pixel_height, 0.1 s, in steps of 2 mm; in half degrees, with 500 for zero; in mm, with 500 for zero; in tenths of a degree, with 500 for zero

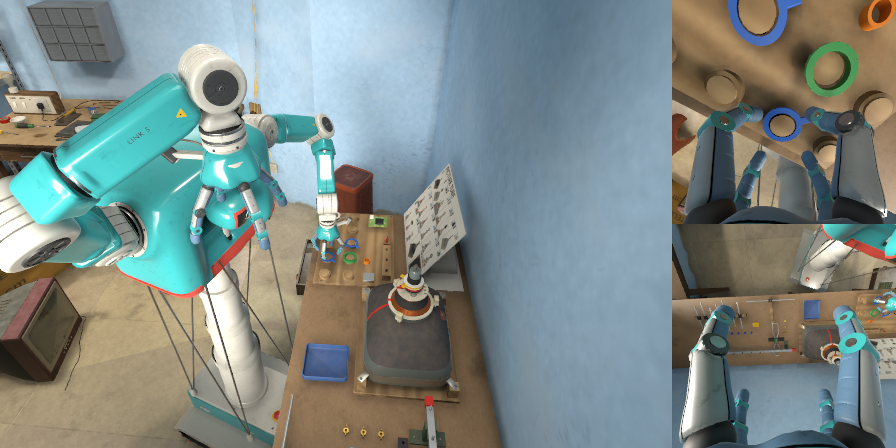R -150 388 492, 0 100 0, 80 -1 60, 126, tips 0 -73 123, 72 0 123, 0 72 123, -72 0 123. L -41 1030 1108, -1 100 0, 96 1 -28, 64, tips 0 38 123, 39 0 123, 0 -38 123, -38 0 123. Base. Camera 1806, -1 63 77, 100 1 0

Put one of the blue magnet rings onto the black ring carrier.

R240216709 L327252380500500500501i500500500
